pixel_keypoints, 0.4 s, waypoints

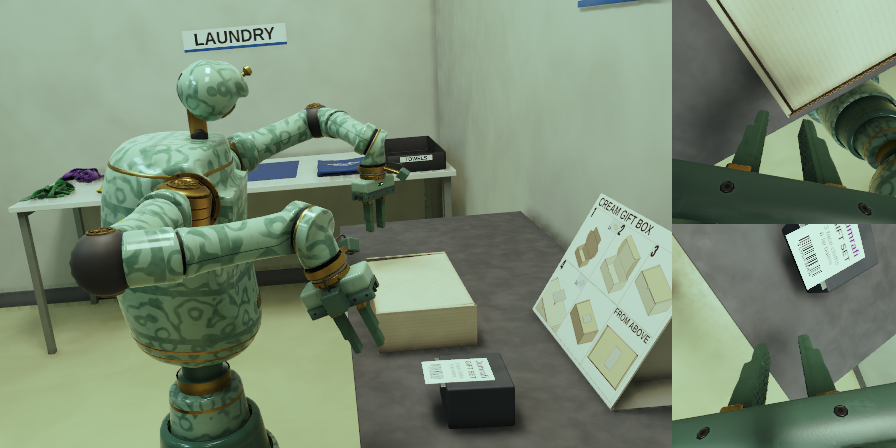R 50 186 1045, 46 85 25, 86 -36 -35, 29. L 99 2 1636, 7 96 27, -69 24 -68, 30. Base. Camera 638, -8 -96 -27

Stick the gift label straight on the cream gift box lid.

R490602514525692510548670510 L535430500 B500500500
